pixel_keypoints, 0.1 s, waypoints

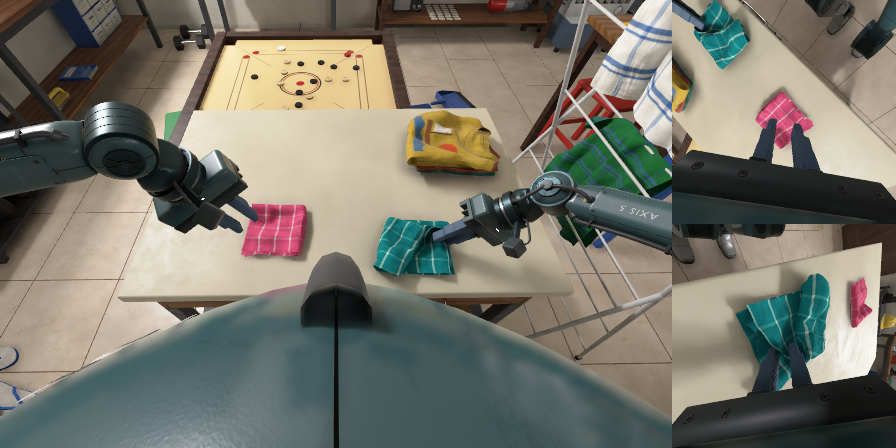R 220 30 636, -66 38 65, -75 -43 -51, 16. L -150 -7 499, 34 37 87, -81 58 7, 22. Base. Head 0 55. Camera 1353, 0 -57 -82

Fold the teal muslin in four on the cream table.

R663485500611527502599514496 L351439500397503500417481500 B500500500 E497497
